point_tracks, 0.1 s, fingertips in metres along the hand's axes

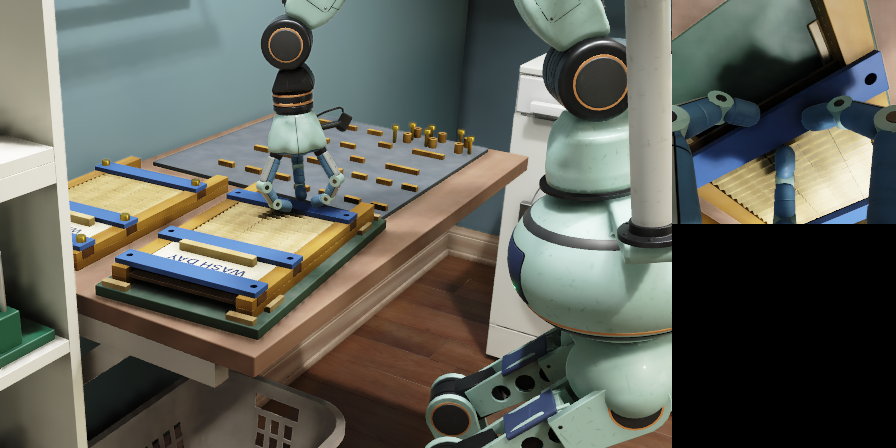R -51 -28 1385, 8 94 33, 9 32 -94, 39, tips 0 -29 133, 20 12 131, -24 15 133. Base. Camera 550, 4 -93 -38
0: (294.7, 128.8, 1.345)
1: (300.6, 199.0, 1.412)
2: (302.8, 210.6, 1.357)
3 thumb: (0.000, -0.029, 0.133)
4 index: (0.020, 0.012, 0.131)
5 middle: (-0.024, 0.015, 0.133)
base: (0.000, 0.000, 0.000)

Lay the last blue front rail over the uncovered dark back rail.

0: (298.6, 119.0, 1.355)
1: (304.7, 190.0, 1.418)
2: (306.1, 199.4, 1.372)
3 thumb: (0.000, -0.021, 0.133)
4 index: (0.017, 0.010, 0.132)
5 middle: (-0.023, 0.014, 0.132)
